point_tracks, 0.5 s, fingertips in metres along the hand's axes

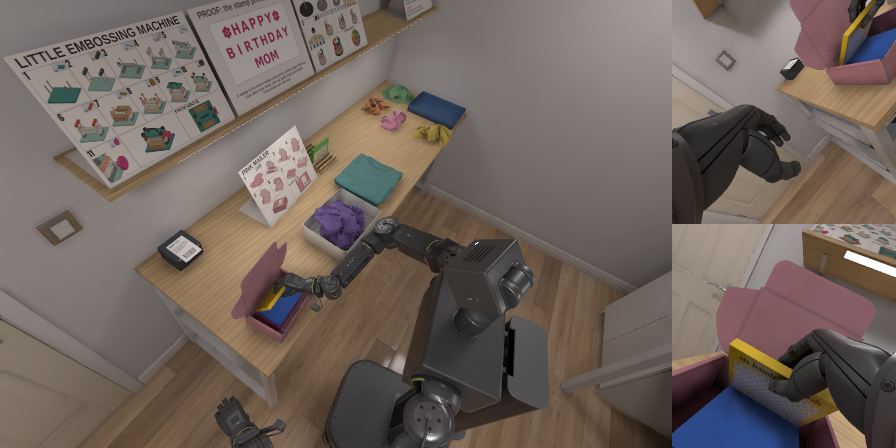R -208 245 1131, -72 49 50, -67 -68 -29, 10, tips 13 24 105, 18 47 106, 4 47 105, -11 46 103, -23 45 92. L -271 515 860, -26 48 84, 63 74 -23, 30, tips 12 -18 104, 18 -61 105, 3 -61 105, -11 -61 102, -23 -63 92. Base. Camera 1169, 12 -63 -77
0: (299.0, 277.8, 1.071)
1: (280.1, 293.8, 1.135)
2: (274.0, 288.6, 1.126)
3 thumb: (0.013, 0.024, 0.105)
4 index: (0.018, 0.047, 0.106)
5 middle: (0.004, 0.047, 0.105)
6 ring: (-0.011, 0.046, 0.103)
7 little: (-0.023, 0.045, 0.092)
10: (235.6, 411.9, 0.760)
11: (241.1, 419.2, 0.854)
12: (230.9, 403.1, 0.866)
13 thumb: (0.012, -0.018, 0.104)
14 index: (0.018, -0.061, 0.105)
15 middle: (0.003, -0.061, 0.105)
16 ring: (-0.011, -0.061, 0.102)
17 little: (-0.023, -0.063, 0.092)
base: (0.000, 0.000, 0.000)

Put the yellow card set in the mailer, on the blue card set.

0: (299.2, 278.7, 1.071)
1: (283.3, 296.5, 1.139)
2: (275.7, 290.5, 1.131)
3 thumb: (0.013, 0.021, 0.104)
4 index: (0.019, 0.050, 0.106)
5 middle: (0.004, 0.052, 0.105)
6 ring: (-0.011, 0.051, 0.103)
7 little: (-0.023, 0.049, 0.092)
10: (235.6, 412.0, 0.760)
11: (241.1, 419.3, 0.854)
12: (230.8, 403.0, 0.866)
15 middle: (0.003, -0.060, 0.106)
